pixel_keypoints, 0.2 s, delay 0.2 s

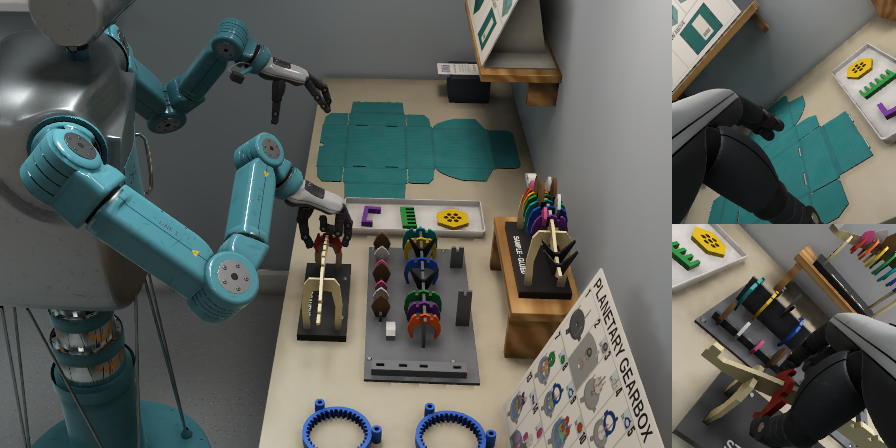R -16 33 1643, 8 84 53, 100 -4 -9, 34, tips 15 13 124, 15 80 125, 6 45 63. L -78 -243 1905, 21 81 55, -97 23 2, 96, tips 15 12 123, 21 -106 124, 4 -106 125. Base. Camera 1013, 0 -84 -54

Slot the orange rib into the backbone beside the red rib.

R485442500474525500507523500t500494500i500506500m500500506 L451259500438343500489324500
